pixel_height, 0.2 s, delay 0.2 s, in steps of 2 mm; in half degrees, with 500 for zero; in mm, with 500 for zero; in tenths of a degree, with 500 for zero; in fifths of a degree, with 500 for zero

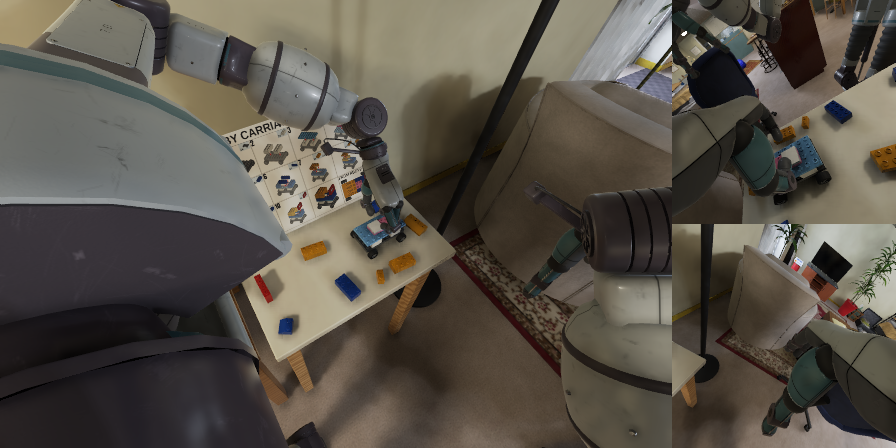R 382 457 246, 0 100 0, 85 0 52, 119, tips 21 -14 152, 30 130 154, 6 130 155. L 107 614 468, 0 100 -4, -55 3 84, 19, tips 24 -31 133, 25 -86 135, 8 -54 92. Base. Head 58 53. Camera 1457, 0 80 60, 100 0 0

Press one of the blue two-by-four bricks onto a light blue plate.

R559268500i500500500m500500500 L377220422500500500508t501507510i499490512m500499515 B500500500
